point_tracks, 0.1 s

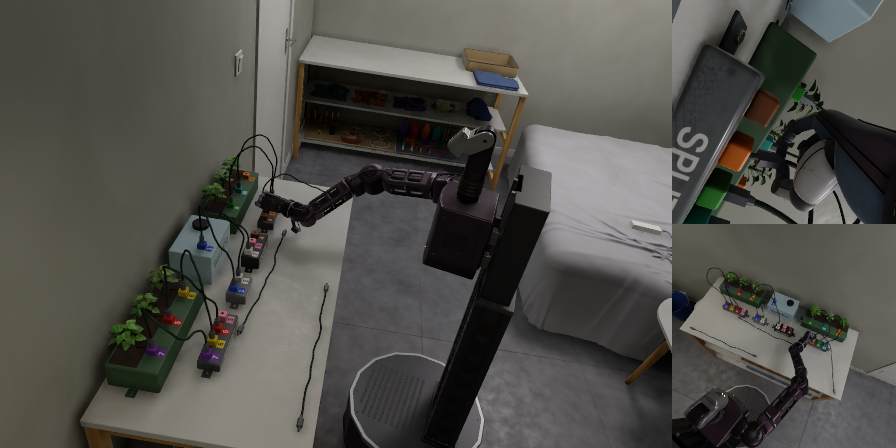R -264 -96 1825, -42 -45 79, -88 -2 -48, 0, tips 12 31 90, 20 44 92, 6 38 53, -8 36 47, -18 35 42. Base. Camera 1075, 12 -82 -57
0: (273.2, 210.6, 1.731)
1: (265.0, 196.6, 1.830)
2: (259.8, 196.4, 1.821)
3: (0.012, 0.031, 0.090)
4: (0.020, 0.044, 0.092)
5: (0.006, 0.038, 0.053)
6: (-0.008, 0.036, 0.047)
7: (-0.018, 0.035, 0.042)
base: (0.000, 0.000, 0.000)

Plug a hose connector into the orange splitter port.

0: (274.5, 210.5, 1.732)
1: (266.1, 197.1, 1.832)
2: (260.8, 197.0, 1.822)
3: (0.016, 0.045, 0.082)
4: (0.019, 0.031, 0.083)
5: (0.006, 0.038, 0.052)
6: (-0.008, 0.036, 0.046)
